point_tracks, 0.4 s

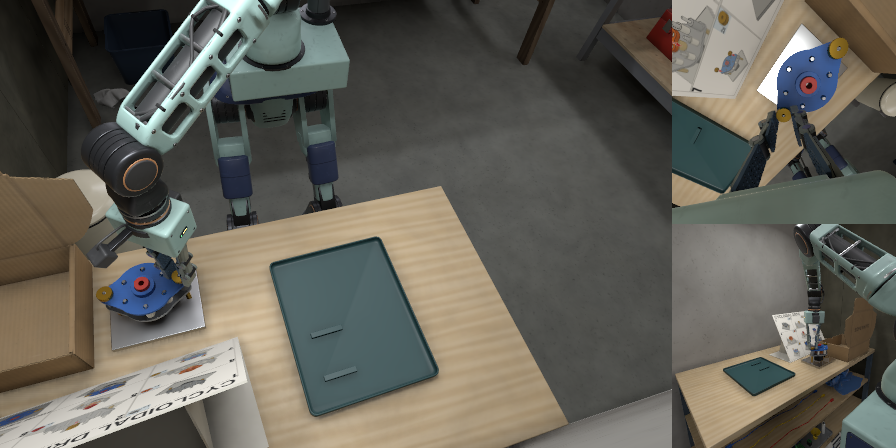R -266 79 750, -7 55 83, -94 -32 14, 23. Base. Camera 806, 8 -55 -83
0: (158.2, 232.1, 0.650)
1: (188.2, 274.5, 0.747)
2: (165.4, 265.8, 0.753)
base: (0.000, 0.000, 0.000)

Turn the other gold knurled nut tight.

0: (158.3, 232.6, 0.650)
1: (181.8, 273.0, 0.748)
2: (171.9, 268.0, 0.752)
